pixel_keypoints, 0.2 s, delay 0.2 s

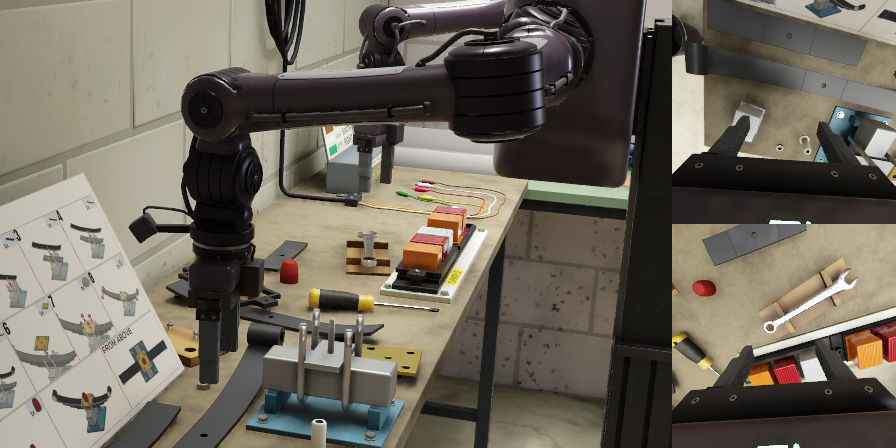R 73 -78 2054, -4 97 26, 47 -21 86, 79. L -130 147 1248, -5 96 26, 13 -25 96, 86. Base. Camera 609, 5 -97 -25

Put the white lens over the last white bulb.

R542338500526442500550428500 L397552481391682482398738481 B500500500
